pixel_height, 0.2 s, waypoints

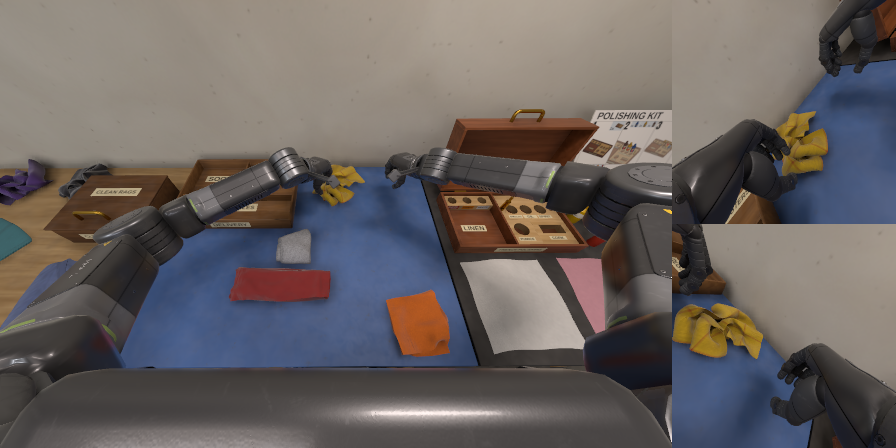R 185 523 544, -6 98 20, -30 -21 93, 27, tips 15 26 124, 21 68 126, 4 68 125, -13 68 121, -27 70 109. L -40 515 509, 6 99 15, -39 16 -91, 27, tips 15 -26 124, 21 -68 125, 4 -68 125, -13 -68 121, -28 -70 109. Base. Head 0 54. Camera 624, 0 82 58, 100 0 0

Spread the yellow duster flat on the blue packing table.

R395179103500497500501t500499500i500501500m500500500l500499500 L331184101496503502501t500501500m500500500r500500500l500501500 B500500500
